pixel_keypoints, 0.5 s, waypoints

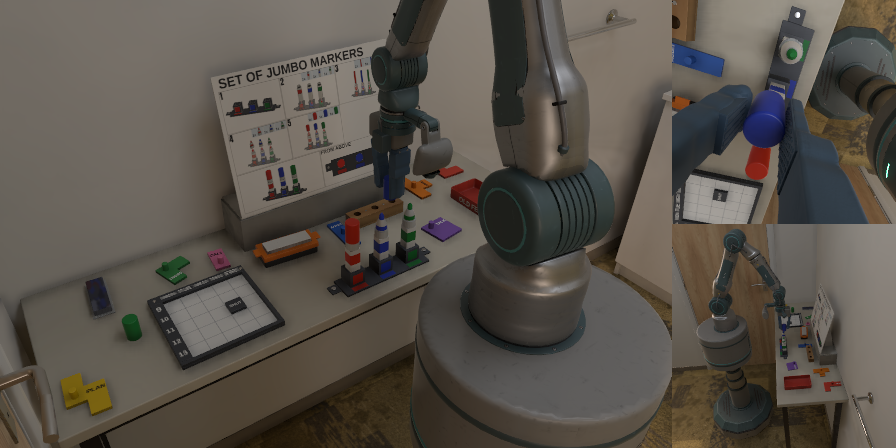R 115 -66 1131, 3 82 57, 53 47 -70, 27. Base. Camera 784, -2 -82 -57

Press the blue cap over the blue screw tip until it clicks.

R550384495543462491554473498 B500500500
